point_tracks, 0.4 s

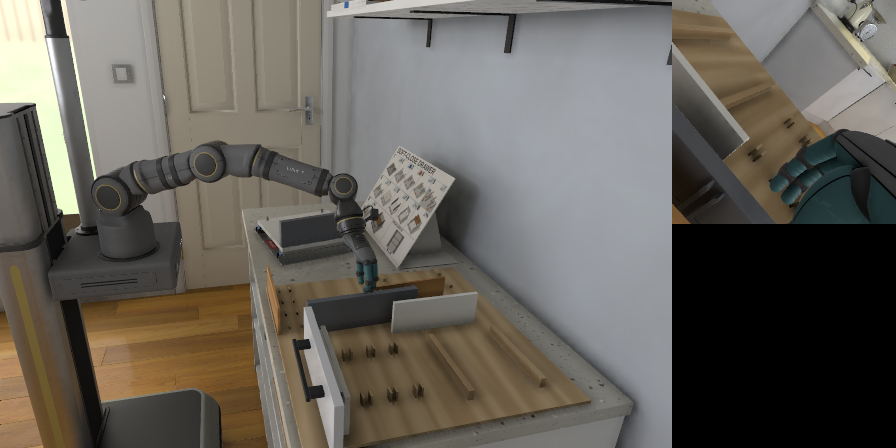R 64 133 1053, -1 93 36, 35 34 -87, 28, tips 13 19 105, 18 59 105, 4 59 105. Base. Camera 627, 2 -93 -37
0: (365.6, 232.8, 1.010)
1: (359.7, 278.2, 1.074)
2: (368.5, 287.8, 1.032)
3: (0.013, 0.019, 0.105)
4: (0.018, 0.059, 0.105)
5: (0.004, 0.059, 0.105)
base: (0.000, 0.000, 0.000)

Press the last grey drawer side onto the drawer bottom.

0: (365.3, 236.9, 1.009)
1: (359.3, 281.3, 1.075)
2: (366.6, 291.7, 1.032)
